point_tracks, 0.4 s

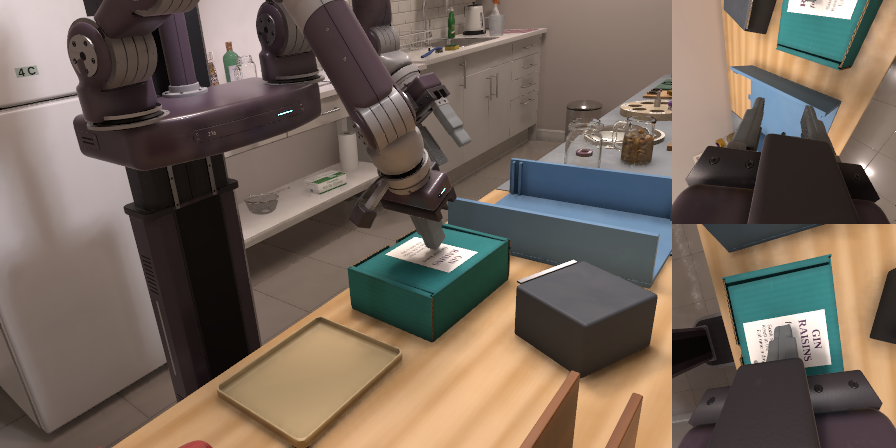R 146 20 796, 39 66 64, 72 21 -66, 0. L 190 -126 896, 54 83 -16, -47 45 76, 50. Base. Camera 1283, -9 -92 -39
0: (408.3, 178.3, 0.720)
1: (427.4, 234.6, 0.803)
2: (438.7, 237.7, 0.790)
10: (408.5, 91.2, 0.915)
11: (436.0, 159.0, 0.922)
12: (462.4, 135.7, 0.869)
base: (0.000, 0.000, 0.000)

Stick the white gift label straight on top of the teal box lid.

0: (405.7, 183.4, 0.726)
1: (423.9, 238.4, 0.810)
2: (436.9, 242.1, 0.794)
10: (407.9, 91.4, 0.913)
11: (435.6, 159.3, 0.921)
12: (462.2, 135.8, 0.868)
